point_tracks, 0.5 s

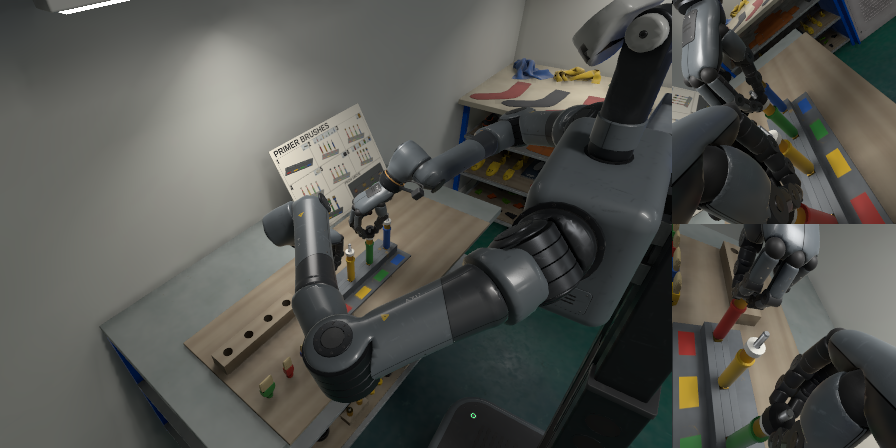R 86 19 1118, 5 78 62, -99 13 -8, 17, tips 10 28 123, 25 61 124, 6 61 125, -13 42 57. L -13 102 1028, 7 77 63, -61 53 -59, 0, tips 22 -42 120, 24 -52 123, 6 -56 123, -13 -41 58. Camera 875, -6 -78 -63
0: (367.7, 192.7, 1.043)
1: (374.8, 229.5, 1.119)
2: (361.1, 231.3, 1.116)
3: (0.010, 0.028, 0.123)
4: (0.025, 0.061, 0.124)
5: (0.006, 0.061, 0.125)
6: (-0.013, 0.042, 0.057)
10: (325.6, 227.0, 0.952)
11: (327.1, 267.8, 1.022)
12: (332.3, 262.9, 1.034)
13: (0.022, -0.042, 0.120)
14: (0.024, -0.052, 0.123)
15: (0.006, -0.056, 0.123)
16: (-0.013, -0.041, 0.058)

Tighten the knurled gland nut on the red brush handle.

0: (367.7, 192.7, 1.041)
1: (371.7, 230.7, 1.114)
2: (363.7, 229.9, 1.119)
3: (0.026, 0.064, 0.108)
4: (0.023, 0.043, 0.117)
5: (0.006, 0.044, 0.116)
6: (-0.013, 0.043, 0.056)
10: (324.3, 226.6, 0.952)
11: (324.4, 266.6, 1.024)
12: (331.5, 263.2, 1.032)
13: (0.022, -0.067, 0.107)
14: (0.023, -0.035, 0.116)
15: (0.006, -0.043, 0.116)
16: (-0.013, -0.043, 0.056)
